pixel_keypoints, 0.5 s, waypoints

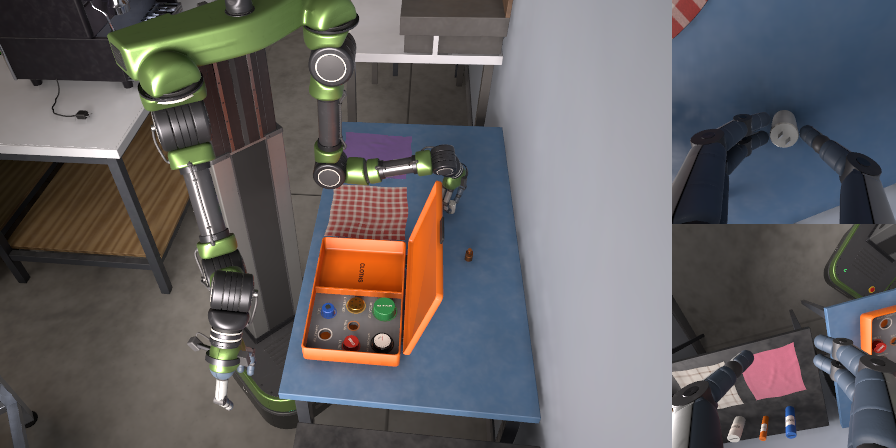R -204 333 1176, 5 71 70, 30 -68 67, 66, tips 0 -42 145, 12 41 147, -12 40 146. L 383 -68 1893, 5 71 70, 73 -50 46, 33, tips 0 26 145, 12 -23 146, -12 -24 147. Base. Camera 1334, -5 -71 -70

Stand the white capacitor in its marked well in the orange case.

R390691500t500500500i500500500m500500500 L617427500617464497610471503t500494500i500507500m500507500 B500500500
